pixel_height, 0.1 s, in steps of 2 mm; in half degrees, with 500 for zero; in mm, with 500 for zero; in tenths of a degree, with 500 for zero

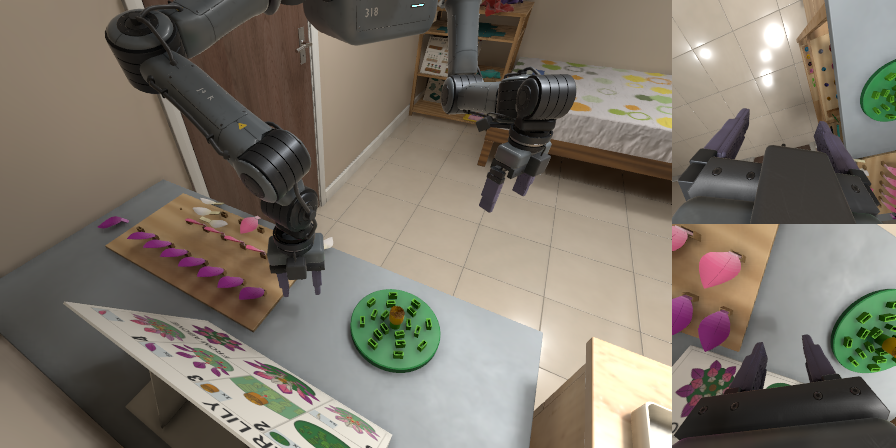R -77 525 396, 0 100 0, 100 0 7, 50. L 346 430 553, 0 100 0, -86 0 -51, 94. Base. Camera 1421, -1 67 74, 100 2 0

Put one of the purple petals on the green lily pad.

R272280448500536500500 L503195495500500500500 B500500500
